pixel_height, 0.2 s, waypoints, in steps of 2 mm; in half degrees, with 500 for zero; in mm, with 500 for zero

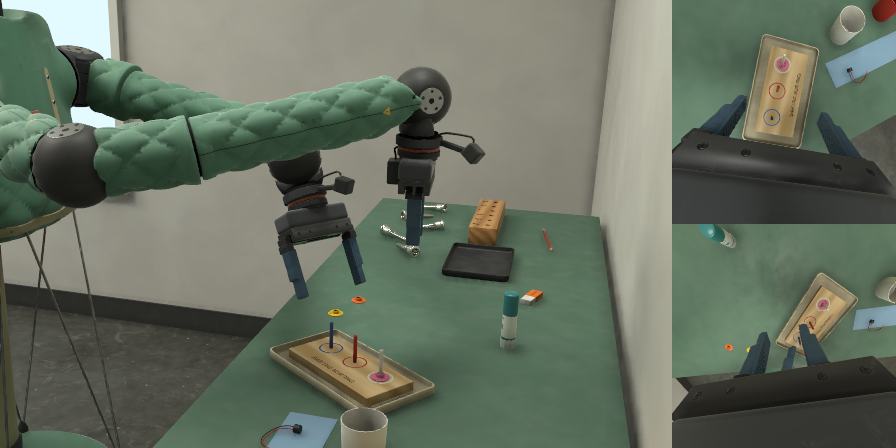R 128 355 1170, 0 100 0, -18 0 -98, 42. L 0 435 1155, 30 86 -40, -80 0 -60, 100. Camera 1391, 1 28 96, 100 -2 0

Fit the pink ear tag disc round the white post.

done
